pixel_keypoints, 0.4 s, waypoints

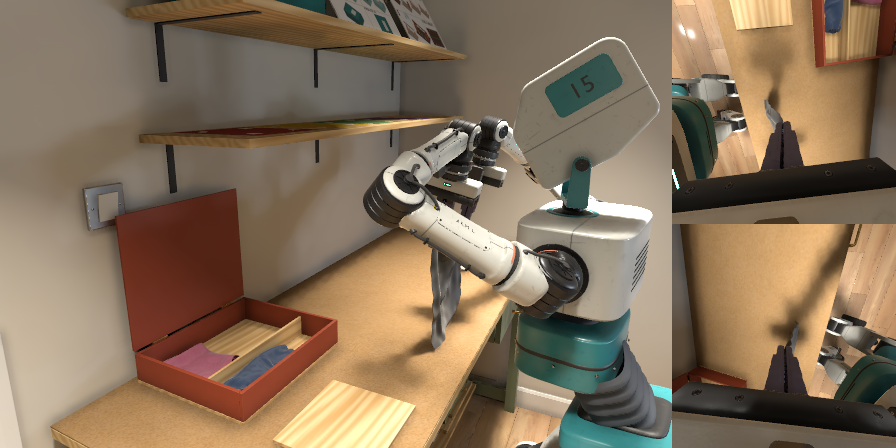R 353 -6 1335, -22 94 27, 85 32 -42, 2. L 233 44 1131, -14 90 42, -85 -33 42, 2. Base. Camera 596, -1 -97 -25

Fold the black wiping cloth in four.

R631439513612497515622502513 L599464510580529512592536510 B500500500
